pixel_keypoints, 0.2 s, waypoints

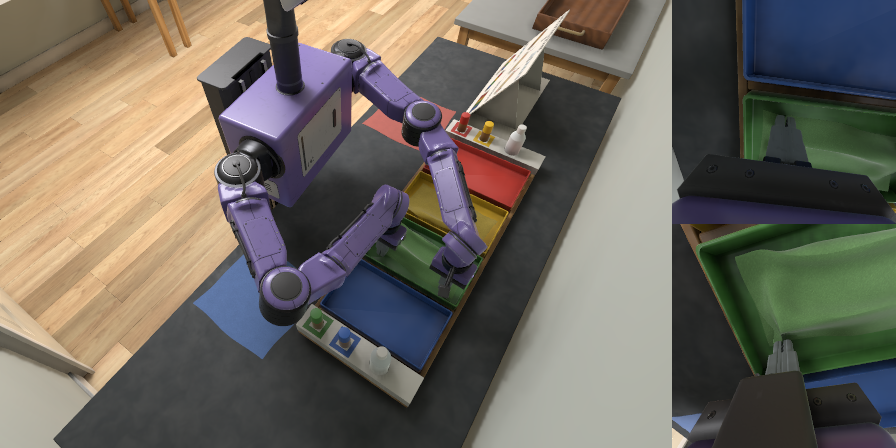R 129 71 1101, 2 56 83, 79 50 -35, 1. L 282 159 1036, 2 56 83, -79 -50 36, 2. Base. Camera 1800, -3 -56 -83

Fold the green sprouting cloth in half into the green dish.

R549503503543537501547540504 L616557503601586504612595501 B500500500
